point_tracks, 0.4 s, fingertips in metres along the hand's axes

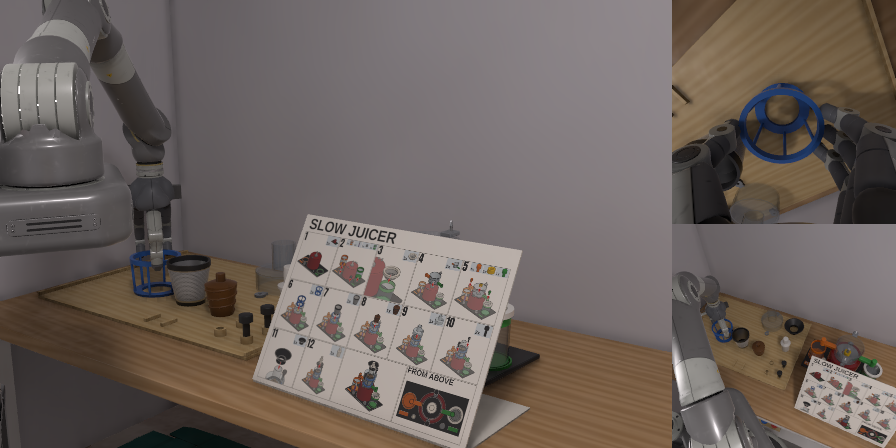R -404 65 1972, 2 97 22, -25 -21 95, 108, tips 0 -70 176, 30 54 178, 0 62 178, -30 54 178. Base. Camera 595, -2 -97 -22
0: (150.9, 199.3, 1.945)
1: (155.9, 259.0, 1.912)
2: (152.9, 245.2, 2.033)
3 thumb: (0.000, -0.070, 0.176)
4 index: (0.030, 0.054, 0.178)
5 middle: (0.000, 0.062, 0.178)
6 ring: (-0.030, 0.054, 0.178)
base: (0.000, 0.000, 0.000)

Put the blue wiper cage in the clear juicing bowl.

0: (149.8, 181.2, 1.936)
1: (154.7, 240.1, 1.910)
2: (152.1, 228.8, 2.017)
3 thumb: (0.000, -0.051, 0.177)
4 index: (0.030, 0.046, 0.178)
5 middle: (0.000, 0.051, 0.178)
6 ring: (-0.030, 0.044, 0.177)
